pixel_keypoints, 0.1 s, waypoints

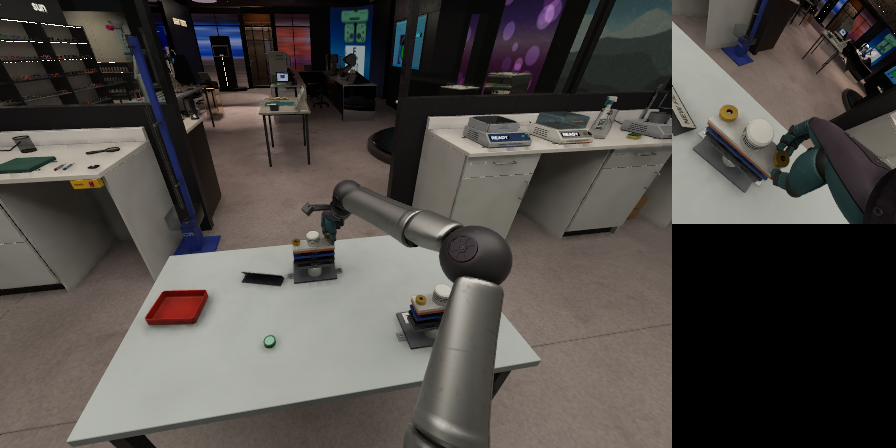R -19 46 882, 1 84 54, -32 -51 80, 26, tips 15 27 124, 23 69 125, 6 68 125, -9 40 60, -20 39 54. Base. Camera 673, 0 -84 -54

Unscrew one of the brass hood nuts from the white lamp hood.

R493471499492526494493512506t500499500i500499500m500499500r500500499l501500500 B500500500
